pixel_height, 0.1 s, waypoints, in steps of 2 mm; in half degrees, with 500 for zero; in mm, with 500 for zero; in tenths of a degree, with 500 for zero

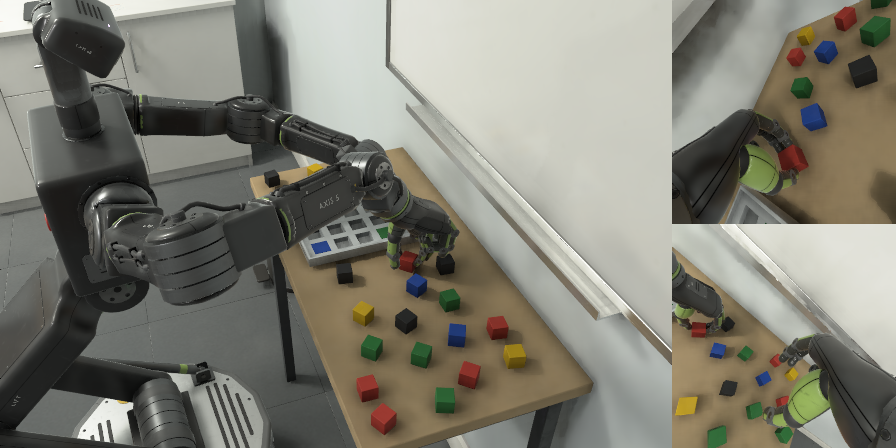R 113 701 825, 0 100 0, 91 0 41, 66, tips 15 6 124, 24 85 126, 6 89 125, -10 40 66, -21 39 60. L 123 877 1029, 0 100 0, -89 0 45, 27, tips 15 -25 125, 24 -67 126, 6 -67 126, -10 -40 66, -22 -39 59. Base. Camera 1669, -2 61 79, 100 3 0

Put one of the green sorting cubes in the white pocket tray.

R424274474500501500478t500512500i500492500m500489500r500500501l501500500 L408255395500500500484t502477493i498511497m500511496r500500497l501500497 B500500500
